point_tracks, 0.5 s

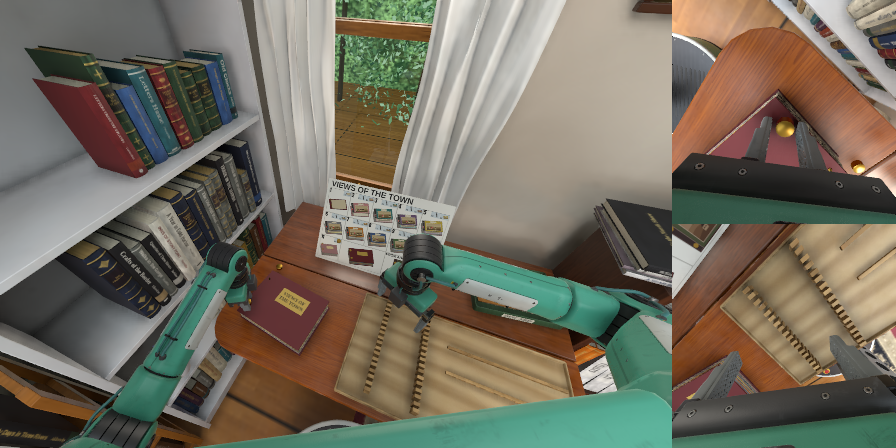R 158 210 627, -3 70 71, 62 57 -53, 110. L -268 233 760, -1 71 70, -15 -70 70, 31. Base. Head -6 45. Camera 774, 2 -70 -71
0: (409.9, 281.6, 0.542)
1: (379.5, 288.8, 0.662)
2: (419.2, 328.0, 0.593)
10: (235.9, 278.0, 0.676)
11: (247.2, 292.8, 0.778)
12: (245.5, 308.1, 0.742)
base: (0.000, 0.000, 0.000)
head: (-0.104, 0.787)

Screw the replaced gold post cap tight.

0: (409.9, 281.7, 0.542)
1: (379.5, 288.8, 0.662)
2: (419.1, 328.1, 0.593)
10: (236.3, 278.0, 0.676)
11: (247.6, 297.2, 0.767)
12: (244.9, 303.2, 0.753)
head: (-0.105, 0.790)
